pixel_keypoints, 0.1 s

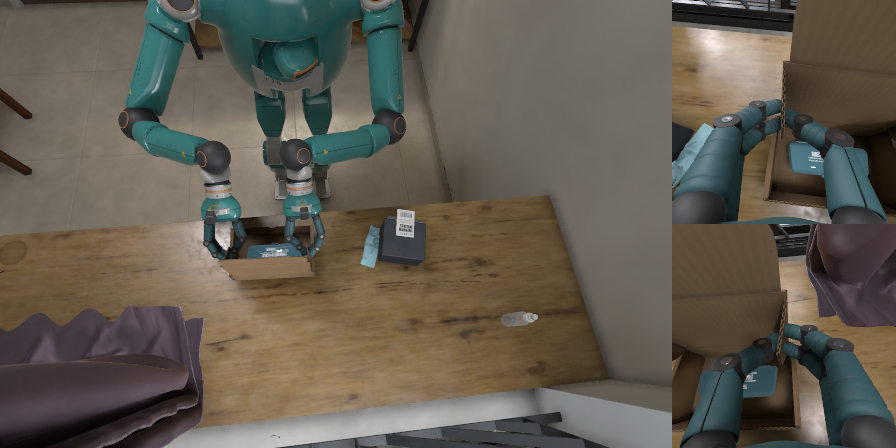R -265 73 834, 2 95 32, -100 5 -6, 0, tips 0 -10 145, 12 7 145, -12 5 145. L -72 64 851, 8 94 33, -99 11 -9, 0, tips 0 6 144, 12 -8 146, -12 -9 145. Base. Camera 1354, 5 -33 -94

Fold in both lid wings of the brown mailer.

R390474504398544504390544504t500512494i500488495m500491496 L460469501464538501471536501t500489494i500514493m500506498
